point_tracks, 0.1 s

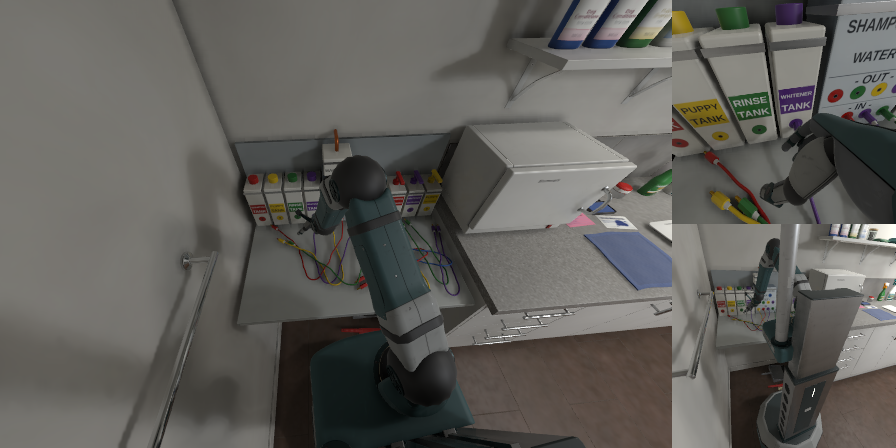R -135 16 955, -65 42 64, 40 -53 75, 37, tips 15 11 124, 15 83 125, 6 44 74. Base. Head -10 49. Camera 1661, 0 -65 -76
0: (320.3, 214.3, 0.879)
1: (299.8, 230.6, 0.934)
2: (306.6, 223.3, 0.977)
3: (0.015, 0.011, 0.124)
4: (0.015, 0.083, 0.125)
5: (0.006, 0.044, 0.074)
base: (0.000, 0.000, 0.000)
head: (-0.169, 0.861)

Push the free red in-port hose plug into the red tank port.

0: (319.2, 213.1, 0.873)
1: (299.9, 228.2, 0.936)
2: (304.4, 223.4, 0.964)
3: (0.015, 0.025, 0.124)
4: (0.015, 0.070, 0.125)
head: (-0.171, 0.861)
